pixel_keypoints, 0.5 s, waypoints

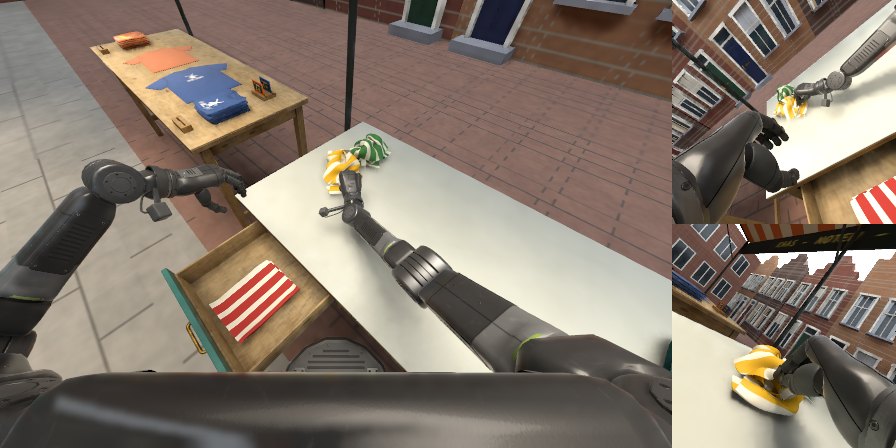R 27 -169 865, -8 -24 97, -7 -97 -25, 0, tips 13 48 124, 22 49 125, 3 45 125, -13 47 121, -28 48 109. L -268 -60 577, 18 41 89, -68 71 -19, 46, tips 15 -16 124, 21 -77 125, 4 -77 125, -13 -78 122, -28 -80 109. Base. Head 0 54. Camera 1447, 0 -58 -81

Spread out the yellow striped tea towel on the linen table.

R511429451507433459507421456t506529485i496481491m502494496r500500500l500500500 L362421500385479499406449501t500500500i500500500m500500500r500500500l500500500 B500500500 E499500
